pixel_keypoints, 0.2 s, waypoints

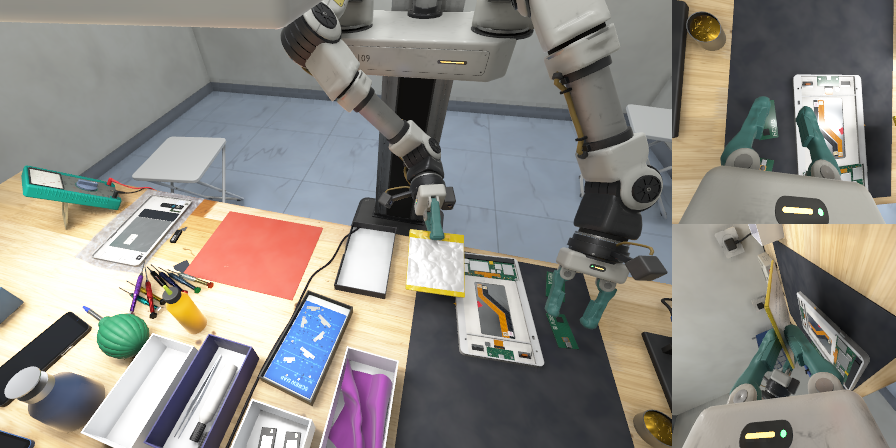R 182 21 557, 0 88 -48, 10 48 87, 2. L 357 134 461, -24 96 16, -90 -28 34, 30. Camera 513, -5 -69 -72

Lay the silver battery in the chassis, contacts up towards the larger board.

R615448461628530470625536462 L763518500714620500752639500
